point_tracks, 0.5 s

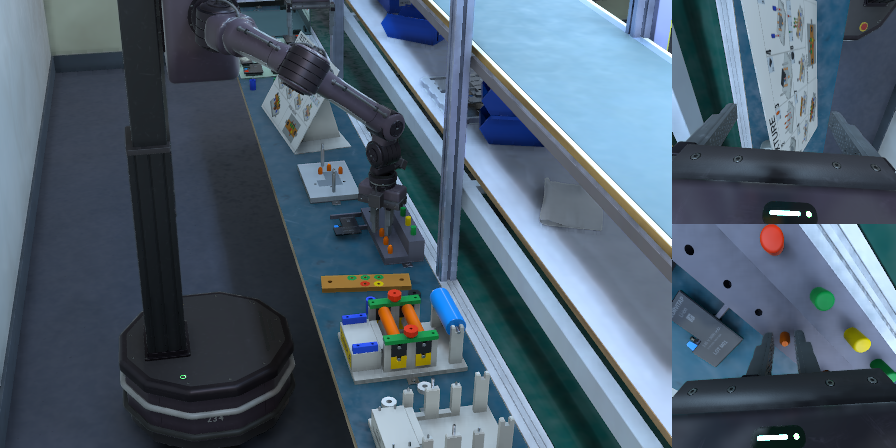R 113 11 2487, 0 88 48, 88 23 -42, 24. L -75 -571 2977, 0 88 48, -99 5 -10, 110. Base. Camera 1238, 0 -88 -48
0: (381.6, 184.0, 2.430)
1: (372.7, 225.5, 2.496)
2: (388.6, 229.5, 2.478)
10: (309.3, -10.0, 2.919)
11: (287.8, 30.8, 2.970)
12: (331.6, 29.3, 2.983)
base: (0.000, 0.000, 0.000)

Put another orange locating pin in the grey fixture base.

0: (381.5, 185.8, 2.432)
1: (377.0, 228.3, 2.494)
2: (384.3, 230.1, 2.486)
10: (309.2, -9.9, 2.919)
11: (287.8, 30.9, 2.970)
12: (331.5, 29.5, 2.983)
